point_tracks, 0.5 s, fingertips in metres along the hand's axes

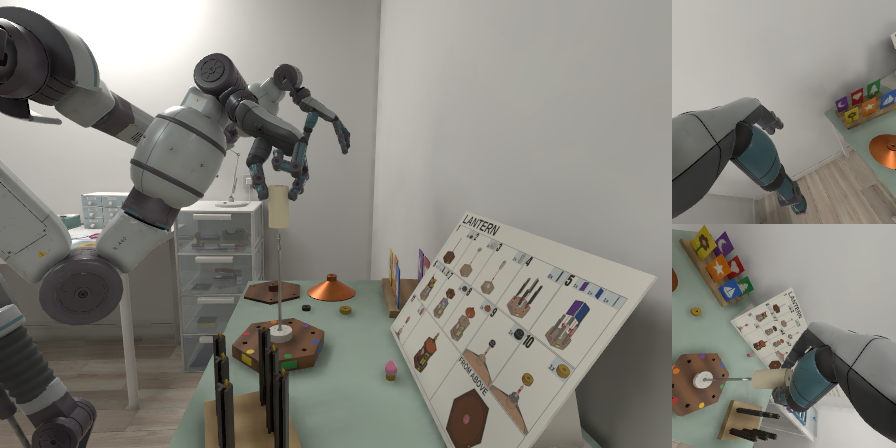R -102 -61 650, 3 92 -38, 100 1 8, 17, tips 22 32 153, 23 82 154, 9 56 79. L -42 -251 1201, -2 98 18, -100 -1 -7, 119, tips 21 14 152, 30 -130 154, 6 -130 154. Base. Camera 371, 2 -98 -18
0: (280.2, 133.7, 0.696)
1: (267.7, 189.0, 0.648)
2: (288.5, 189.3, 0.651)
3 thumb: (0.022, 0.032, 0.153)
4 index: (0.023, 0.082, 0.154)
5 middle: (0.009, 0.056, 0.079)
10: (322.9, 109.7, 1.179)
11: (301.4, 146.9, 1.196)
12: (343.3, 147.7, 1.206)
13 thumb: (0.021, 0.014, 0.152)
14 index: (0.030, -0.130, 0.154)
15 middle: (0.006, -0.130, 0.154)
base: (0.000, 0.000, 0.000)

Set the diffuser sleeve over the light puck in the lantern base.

0: (279.7, 138.9, 0.701)
1: (271.8, 193.9, 0.652)
2: (283.8, 194.0, 0.654)
3 thumb: (0.023, 0.047, 0.149)
4 index: (0.025, 0.067, 0.150)
10: (322.8, 109.9, 1.180)
11: (301.4, 147.0, 1.197)
12: (343.3, 147.9, 1.207)
